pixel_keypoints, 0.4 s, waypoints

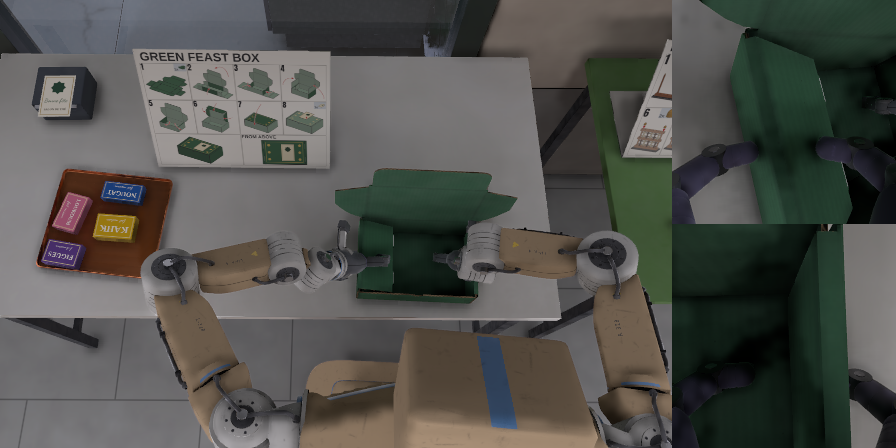R 294 83 1349, 9 2 100, 99 10 -9, 44, tips 0 -29 128, 0 31 131. L 71 70 1294, 49 -7 87, 87 8 -48, 43, tips 0 32 131, 0 -27 129. Base. Camera 1297, 1 -34 -94

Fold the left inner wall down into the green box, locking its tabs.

R630557504608551504639556504t500496504i500502500 L510561504539546512521543502t500496498i500503499 B500500500
